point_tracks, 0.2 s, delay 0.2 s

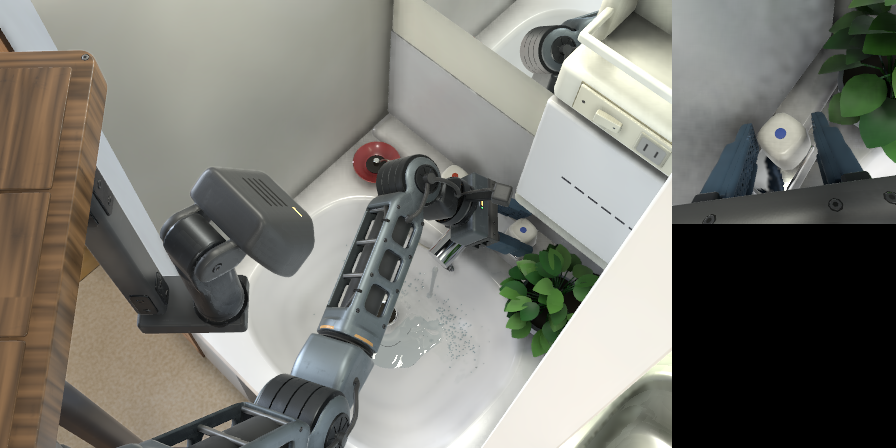R 278 11 1214, 80 30 52, -7 91 -42, 51. Camera 1930, -3 -44 -90
0: (462.0, 205.5, 1.152)
1: (518.4, 209.2, 1.229)
2: (519.7, 251.8, 1.200)

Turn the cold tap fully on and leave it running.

0: (465.1, 186.4, 1.165)
1: (525.4, 208.9, 1.230)
2: (512.7, 248.7, 1.202)
